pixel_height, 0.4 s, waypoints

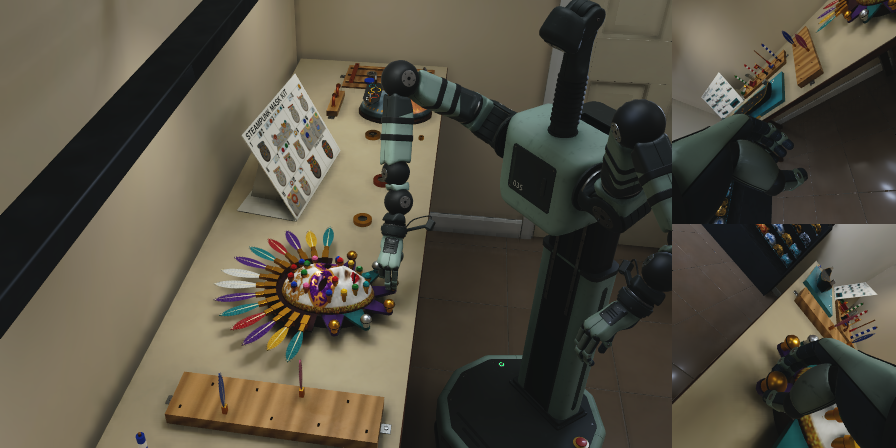R 125 1186 1374, 0 100 -1, -27 -1 -96, 18, tips 12 23 104, 20 54 105, 6 53 105, -8 34 49. L 470 1009 964, 0 100 0, 95 0 33, 27, tips 13 -20 104, 18 -58 105, 3 -59 105, -10 -59 102. Base. Camera 1249, -1 59 81, 100 1 0

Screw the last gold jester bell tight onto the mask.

R392280065500578499485t502520493i498489496m499488495r500500499 L592350239501500499499t500500500i500500500m500500500r500500501 B500500500
